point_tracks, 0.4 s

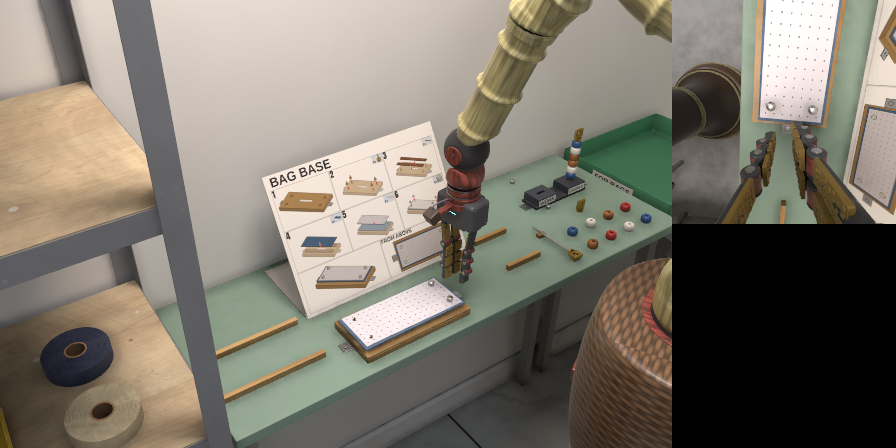R 246 93 1433, 4 83 56, -63 -42 65, 21. Base. Camera 975, -4 -82 -57
0: (460.4, 219.8, 1.366)
1: (464.4, 273.6, 1.420)
2: (449.3, 264.3, 1.447)
base: (0.000, 0.000, 0.000)

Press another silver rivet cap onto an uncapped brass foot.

0: (475.4, 190.1, 1.441)
1: (478.6, 242.3, 1.495)
2: (464.2, 233.9, 1.522)
